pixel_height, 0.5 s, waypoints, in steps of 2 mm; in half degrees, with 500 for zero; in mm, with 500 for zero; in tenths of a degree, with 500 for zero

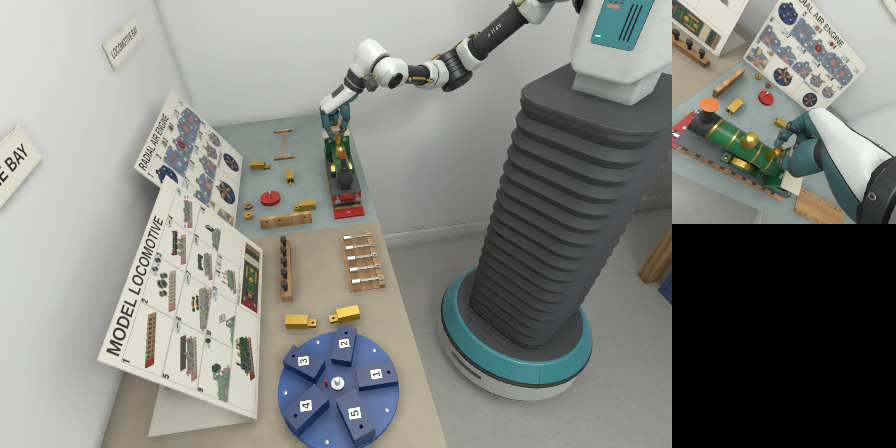R -39 545 973, 0 100 0, -99 0 -12, 1, tips 8 35 124, 24 56 125, 7 45 69, -10 41 62, -22 41 56. Base. Camera 1553, -5 67 74, 100 8 0

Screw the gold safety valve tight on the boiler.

R336133504500500500499t512514494i495487494m500500499r500500500l500500500 B500500500
